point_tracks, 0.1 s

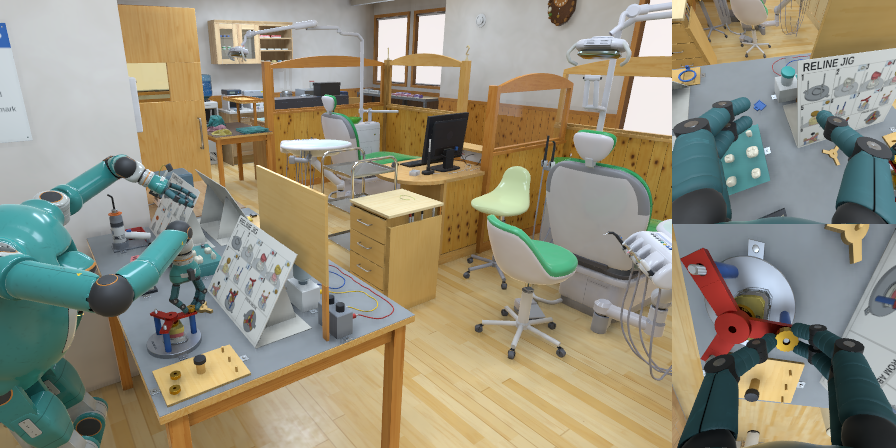R -435 245 1368, 3 94 34, 68 -27 69, 15, tips 0 -16 145, 12 16 146, -12 16 147. L -517 -80 1627, 81 47 36, 25 29 -92, 73, tips 0 46 145, 12 -45 147, -12 -44 147. Base. Camera 801, -1 -94 -35
0: (183.3, 268.9, 1.327)
1: (183.6, 307.6, 1.356)
2: (194.1, 303.0, 1.380)
3: (0.000, -0.016, 0.145)
4: (0.012, 0.016, 0.146)
5: (-0.012, 0.016, 0.147)
10: (157.0, 183.5, 1.583)
11: (188.5, 203.6, 1.584)
12: (189.6, 197.3, 1.669)
13: (0.000, 0.046, 0.145)
14: (0.012, -0.045, 0.147)
15: (-0.012, -0.044, 0.147)
base: (0.000, 0.000, 0.000)

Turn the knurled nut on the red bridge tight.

0: (183.5, 268.3, 1.328)
1: (185.8, 305.6, 1.365)
2: (192.6, 303.7, 1.375)
3: (0.000, 0.008, 0.132)
4: (0.012, -0.004, 0.138)
5: (-0.012, -0.003, 0.138)
10: (157.0, 183.5, 1.584)
11: (188.5, 203.7, 1.584)
12: (189.6, 197.4, 1.670)
